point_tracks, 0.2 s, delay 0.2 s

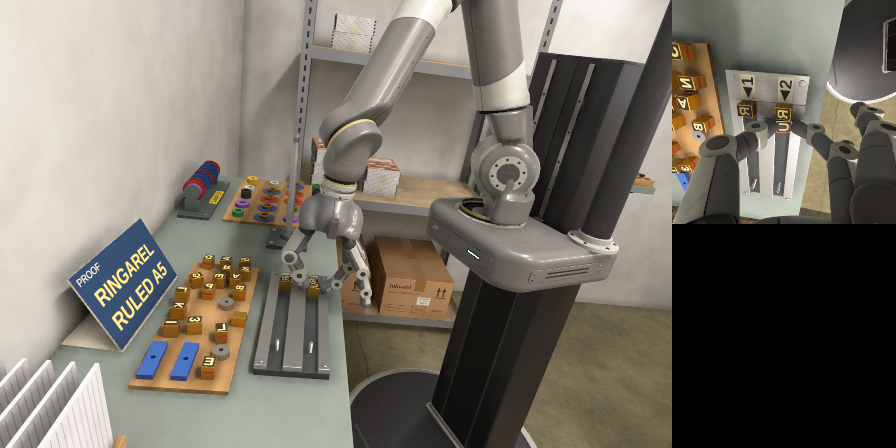R -38 107 796, -22 90 38, 97 18 14, 17, tips 0 -21 175, 30 95 176, 0 19 177, -30 95 176. Base. Camera 463, 13 -91 -39
0: (328.5, 222.6, 0.750)
1: (304.8, 278.6, 0.794)
2: (324.2, 281.9, 0.799)
3: (0.000, -0.021, 0.175)
4: (0.030, 0.095, 0.176)
5: (0.000, 0.019, 0.177)
6: (-0.030, 0.095, 0.176)
base: (0.000, 0.000, 0.000)

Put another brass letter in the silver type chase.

0: (329.0, 216.5, 0.746)
1: (304.0, 273.0, 0.789)
2: (326.0, 276.8, 0.794)
3: (0.000, -0.024, 0.175)
5: (0.000, 0.020, 0.177)
